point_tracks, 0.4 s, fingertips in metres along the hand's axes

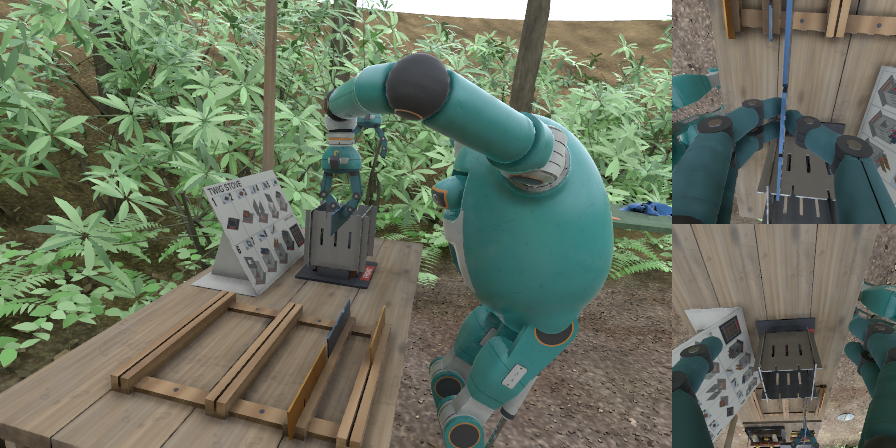R 103 -253 1403, -12 99 6, 97 13 -22, 110, tips 0 -64 146, 12 64 147, -12 63 147. L 14 -31 922, 2 97 23, -97 -4 24, 0, tips 0 7 145, 12 -7 147, -12 -7 146. Base. Camera 448, 6 -96 -25
0: (368.5, 116.3, 1.396)
1: (346.2, 149.2, 1.417)
2: (382.8, 152.4, 1.388)
3 thumb: (0.000, -0.064, 0.146)
4 index: (0.012, 0.064, 0.147)
5 middle: (-0.012, 0.063, 0.147)
10: (340.2, 156.8, 0.894)
11: (336.7, 209.3, 0.925)
12: (345.1, 209.7, 0.920)
13 thumb: (0.000, 0.007, 0.145)
14 index: (0.012, -0.007, 0.147)
15 middle: (-0.012, -0.007, 0.146)
base: (0.000, 0.000, 0.000)

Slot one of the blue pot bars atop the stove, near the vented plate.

10: (336.8, 144.8, 0.985)
11: (333.5, 192.9, 1.016)
12: (341.4, 193.1, 1.011)
13 thumb: (0.000, -0.017, 0.131)
14 index: (0.012, 0.012, 0.137)
15 middle: (-0.012, 0.010, 0.137)
